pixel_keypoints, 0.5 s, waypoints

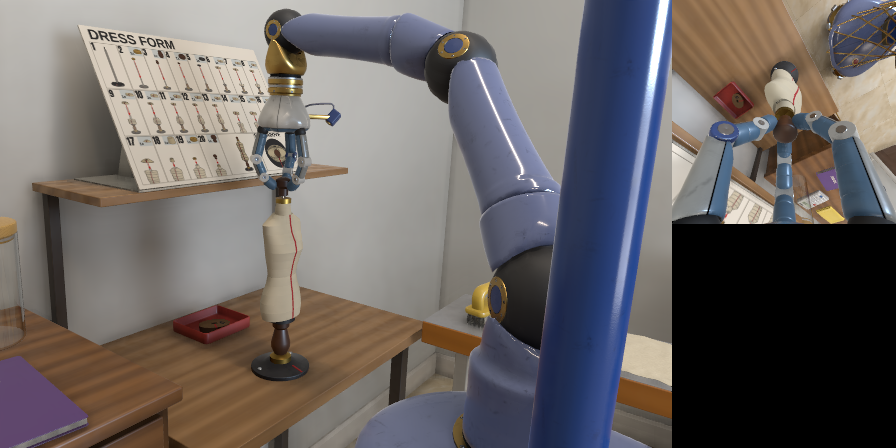R -93 -74 971, -4 98 21, -18 20 -96, 21, tips 0 -17 146, 17 9 146, -16 10 145. Base. Camera 492, 4 -98 -21

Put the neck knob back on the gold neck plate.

R448334501454437484439436518t500517491i476487486m522488486 B500500500
